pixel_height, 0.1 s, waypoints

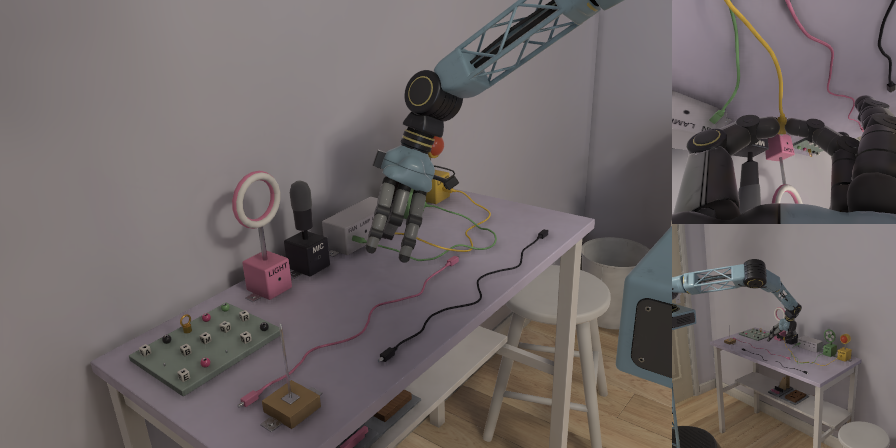R 45 535 1138, -40 89 -20, 6 -19 -98, 5, tips 0 -18 157, 30 100 174, 0 11 160, -30 90 178. Camera 625, -3 40 91, 100 9 0

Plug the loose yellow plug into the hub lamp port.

R386223097485537502495t500519489i500494503m500469476r500503499
